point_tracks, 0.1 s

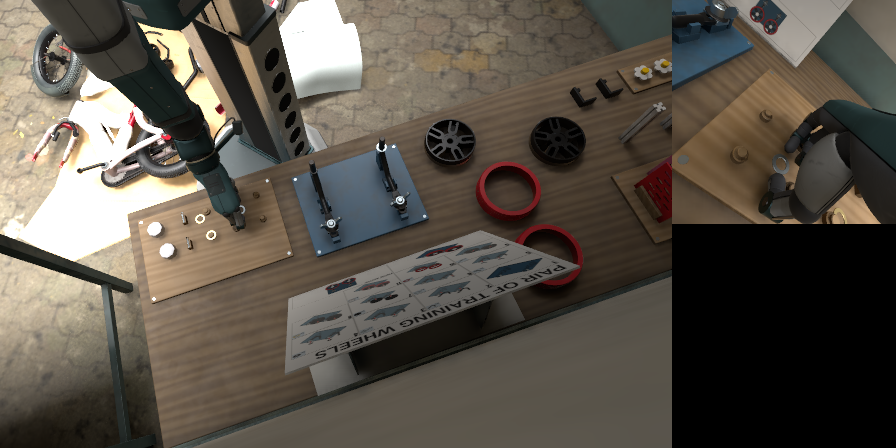R -211 -29 904, 12 33 94, 29 89 -35, 17, tips 17 24 107, 17 69 108, 6 44 74. Base. Camera 825, -7 -34 -94
0: (218.7, 188.1, 0.791)
1: (237.9, 202.8, 0.910)
2: (241.4, 217.6, 0.897)
3: (0.017, 0.024, 0.107)
4: (0.017, 0.069, 0.108)
5: (0.006, 0.044, 0.074)
base: (0.000, 0.000, 0.000)

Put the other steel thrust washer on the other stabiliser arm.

0: (218.8, 188.2, 0.792)
1: (238.0, 203.3, 0.910)
2: (241.3, 217.3, 0.898)
3: (0.017, 0.027, 0.107)
4: (0.017, 0.067, 0.108)
5: (0.006, 0.044, 0.075)
